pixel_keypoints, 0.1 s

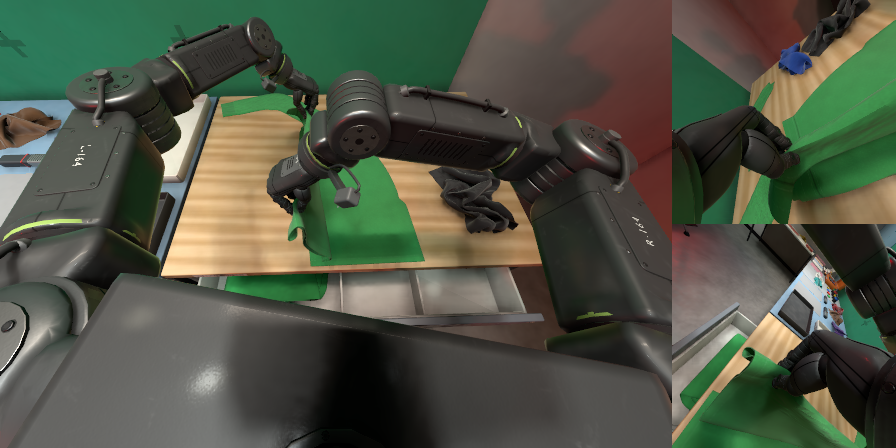R -73 -28 401, 1 47 88, -100 -3 3, 0, tips 11 31 105, 18 43 106, 5 43 106, -10 37 102, -24 40 92. L -76 -312 632, 0 46 89, -95 27 -14, 0, tips 16 -28 104, 18 -40 105, 4 -37 105, -10 -38 103, -23 -40 92. Base. Head 10 62. Camera 688, 0 -47 -89

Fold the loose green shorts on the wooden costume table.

R438391460461469471450468471t508541474i497476487m499488493r501496498l500501500 L463262491t502464480i496522487m501511493r500499500l500499500 B500500500 E500500
